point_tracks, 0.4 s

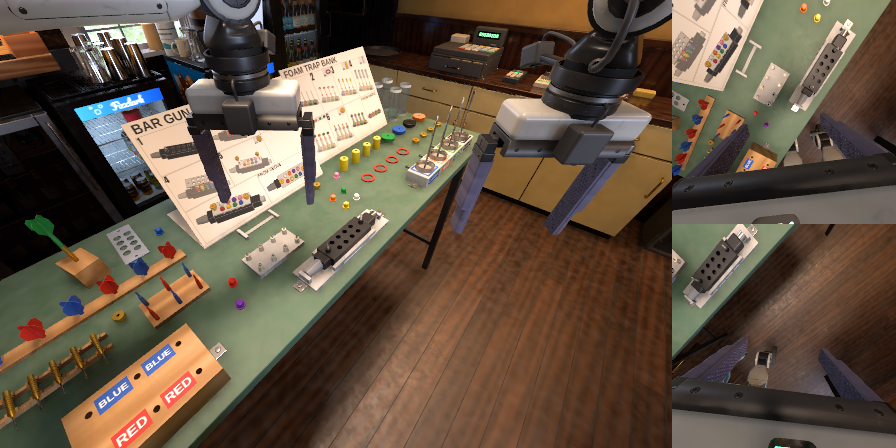R 247 -2 397, 0 72 69, 100 1 -1, 128. L -112 -49 445, 0 72 69, 100 2 -1, 128. Base. Camera 1350, 0 -72 -69
0: (550.5, 145.4, 0.315)
1: (454.2, 220.9, 0.398)
2: (557.1, 222.3, 0.396)
10: (250.6, 120.5, 0.362)
11: (311.8, 193.6, 0.444)
12: (221.0, 192.2, 0.446)
base: (0.000, 0.000, 0.000)

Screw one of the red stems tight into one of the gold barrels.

0: (548.8, 145.2, 0.314)
1: (452.8, 220.8, 0.398)
2: (555.8, 222.0, 0.396)
10: (248.8, 120.6, 0.361)
11: (310.5, 193.7, 0.444)
12: (219.5, 192.6, 0.445)
base: (0.015, 0.001, 0.176)
